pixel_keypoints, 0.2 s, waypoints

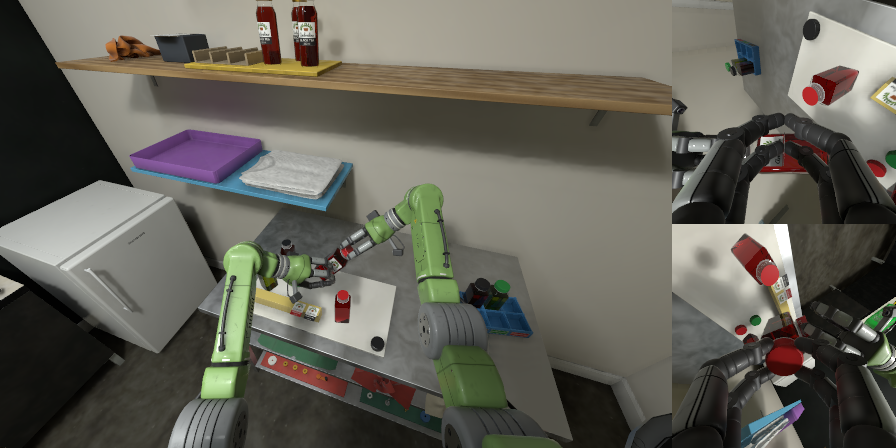R 41 78 733, -71 55 45, -48 9 -87, 22, tips 19 -18 145, 18 19 145, -18 19 146, -18 -18 146. L -22 152 718, 74 28 61, -65 54 54, 0, tips 18 7 146, 18 -7 146, -18 -6 146, -18 7 146. Base. Camera 826, 0 -76 -65

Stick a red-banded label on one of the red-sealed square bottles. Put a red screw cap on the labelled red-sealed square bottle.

R544505498515537490511538508t499514494i503478491m502480492r502522491 L457567498489579498494575498t500498499i500504498m500505498r500497498 B500500500
